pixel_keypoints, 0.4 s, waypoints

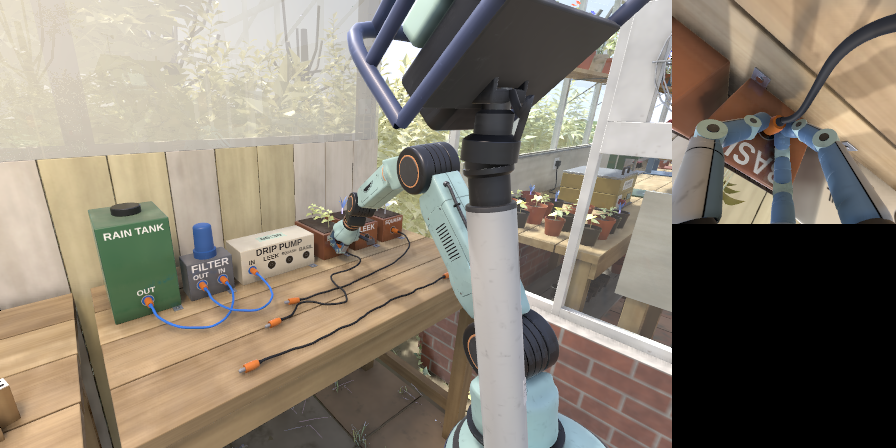R 6 86 1243, -29 58 77, -75 36 -55, 7, tips 0 -25 145, 3 2 146, -6 1 147. Base. Camera 527, 1 -95 -32

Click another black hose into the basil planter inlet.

R511506499505531502497538495t500483500i504502501m499503500 B499500500
